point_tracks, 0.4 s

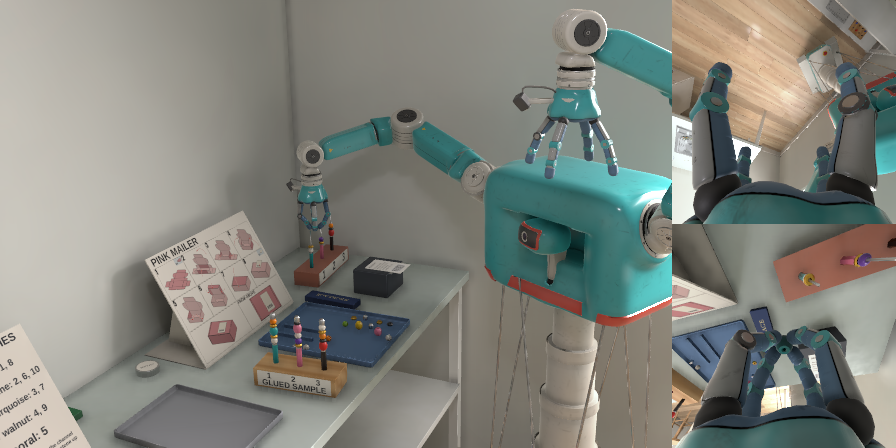R -63 4 2212, 5 95 31, 100 -7 6, 14, tips 0 -13 123, 13 0 122, 0 14 122, -14 0 122. L 390 -101 1263, 3 95 31, -75 -18 64, 126, tips 0 73 123, 73 0 123, 0 -73 123, -73 0 123. Base. Camera 1713, -4 -95 -31
0: (311.1, 184.8, 2.174)
1: (307.8, 224.8, 2.211)
2: (319.3, 224.0, 2.213)
3: (0.000, -0.013, 0.123)
4: (0.013, 0.000, 0.122)
5: (0.000, 0.014, 0.122)
6: (-0.014, 0.000, 0.122)
10: (574.0, 89.9, 1.225)
11: (529.3, 156.6, 1.309)
12: (612.1, 168.2, 1.216)
13: (0.000, 0.073, 0.123)
14: (0.073, 0.000, 0.123)
15: (0.000, -0.073, 0.123)
16: (-0.073, 0.000, 0.123)
base: (0.000, 0.000, 0.000)

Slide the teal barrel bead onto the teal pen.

0: (305.8, 179.7, 2.231)
1: (304.9, 218.6, 2.269)
2: (311.7, 218.2, 2.269)
3: (0.000, -0.003, 0.117)
4: (0.000, 0.000, 0.115)
5: (0.000, 0.001, 0.115)
6: (-0.001, 0.000, 0.116)
10: (573.8, 89.9, 1.225)
11: (529.2, 156.6, 1.309)
12: (612.0, 168.2, 1.216)
